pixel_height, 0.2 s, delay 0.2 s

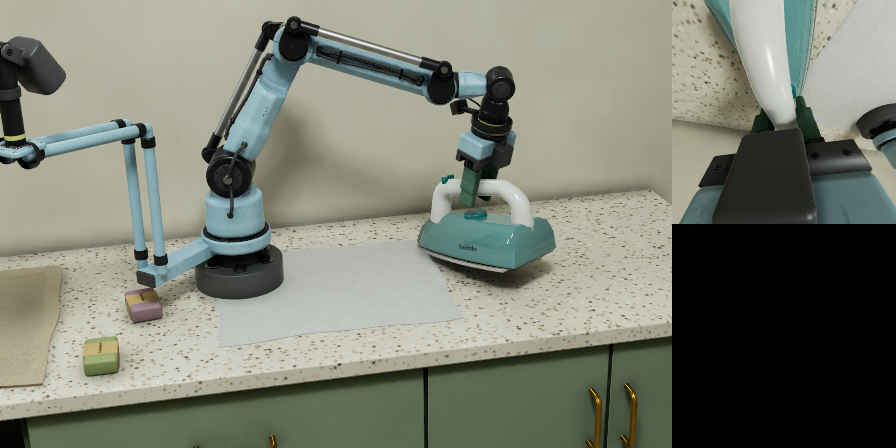R 218 703 1830, -16 97 15, -73 -1 -69, 33. Camera 844, -1 38 93, 100 4 0

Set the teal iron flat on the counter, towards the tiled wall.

R513182140500535498467
